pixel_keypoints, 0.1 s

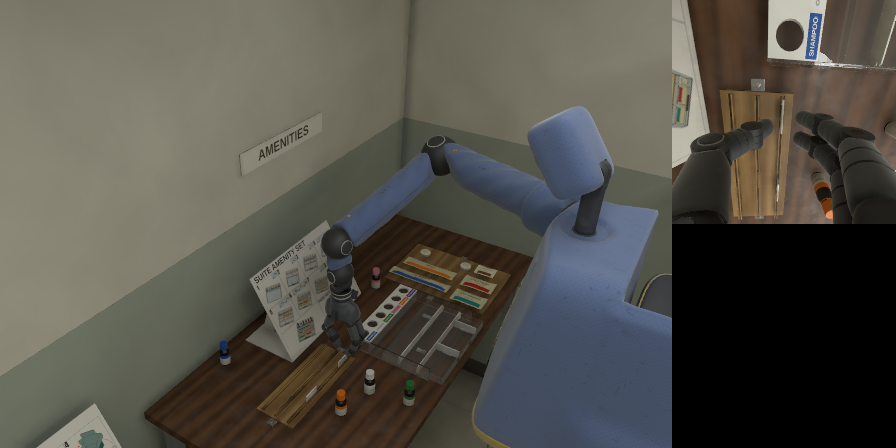R 25 369 1887, 5 88 48, 83 23 -50, 26, tips 0 -25 177, 15 24 178, -15 24 178. Base. Camera 1365, 0 -86 -52

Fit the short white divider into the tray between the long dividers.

R505640506502683505512689507t500505500i500495500m500495500 B500500500
